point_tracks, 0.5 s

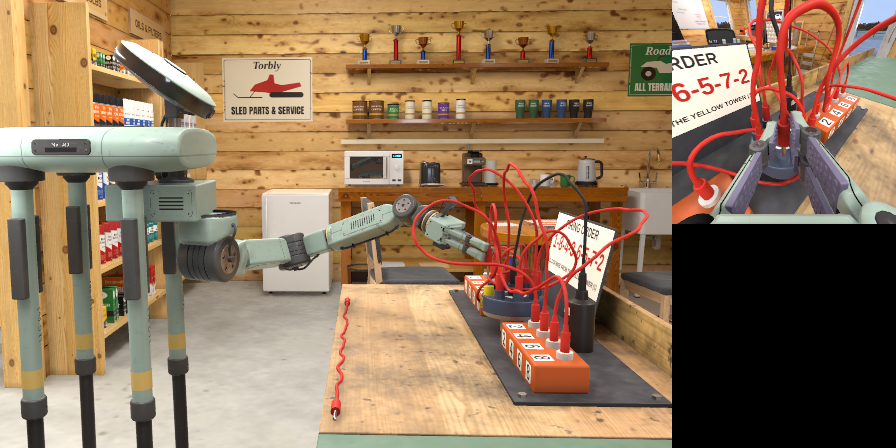R 349 60 1524, 64 39 -66, -74 8 -67, 15. Base. Camera 432, 0 -99 -12
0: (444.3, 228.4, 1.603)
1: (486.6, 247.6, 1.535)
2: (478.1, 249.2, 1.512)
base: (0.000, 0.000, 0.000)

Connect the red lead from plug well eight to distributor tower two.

0: (448.4, 228.9, 1.592)
1: (489.5, 248.6, 1.520)
2: (484.6, 249.6, 1.507)
